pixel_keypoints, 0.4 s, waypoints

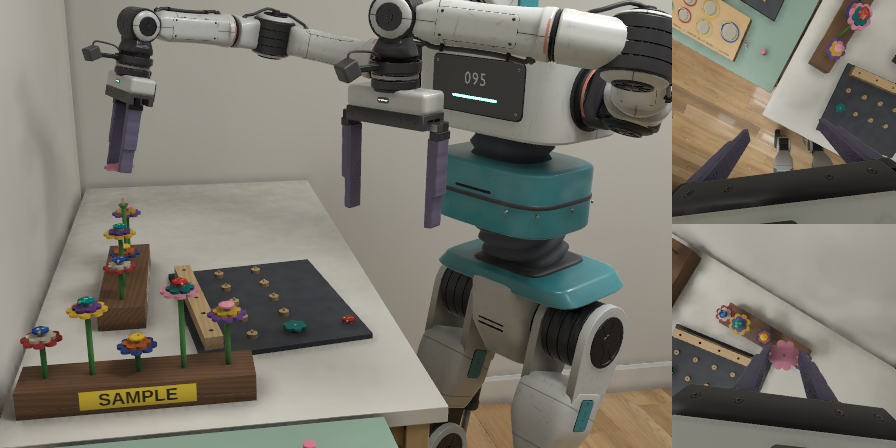R -408 -115 1544, -18 96 19, -55 -26 79, 52. L 76 -23 1131, -1 95 30, -75 -21 63, 128. Camera 602, 1 -95 -30

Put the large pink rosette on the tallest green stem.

R295325503292424505280413500 L556346500
